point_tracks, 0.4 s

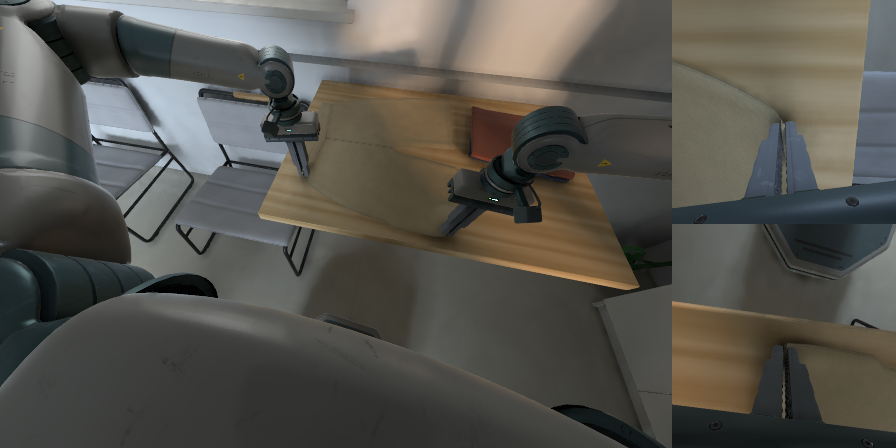R 270 12 538, -9 50 86, -97 -23 3, 4. L -92 -154 648, 10 53 84, -99 -2 13, 6. Base. Camera 499, 0 -51 -86
0: (479.7, 198.3, 0.435)
1: (452.4, 229.0, 0.538)
2: (442.4, 226.7, 0.538)
10: (292.5, 134.1, 0.547)
11: (298.8, 170.0, 0.650)
12: (307.4, 169.9, 0.647)
base: (0.000, 0.000, 0.000)

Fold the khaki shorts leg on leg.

0: (499.9, 182.9, 0.407)
1: (459.3, 217.5, 0.510)
2: (449.4, 212.3, 0.510)
10: (285.1, 126.9, 0.537)
11: (299.4, 165.2, 0.636)
12: (306.3, 163.3, 0.633)
